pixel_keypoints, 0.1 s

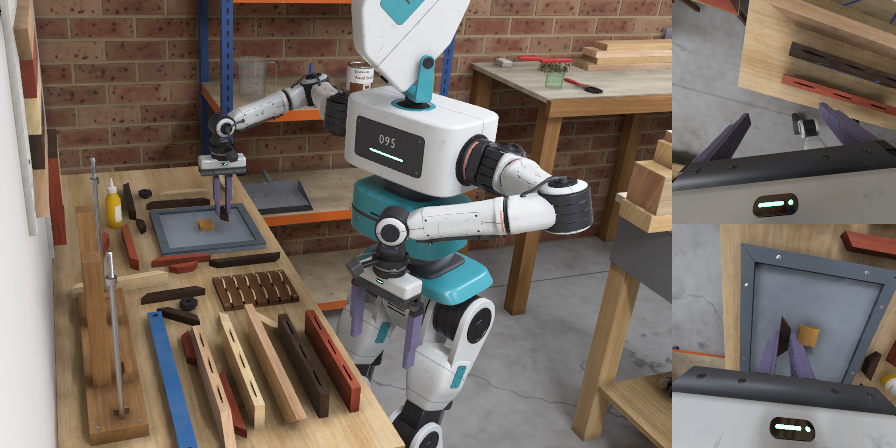R -333 -42 2173, -5 91 42, -94 10 -33, 18. L 90 238 1456, -6 91 42, -69 -34 64, 128. Base. Camera 957, 6 -91 -42

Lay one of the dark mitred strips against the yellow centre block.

R386432504390487503383488505 L550600500
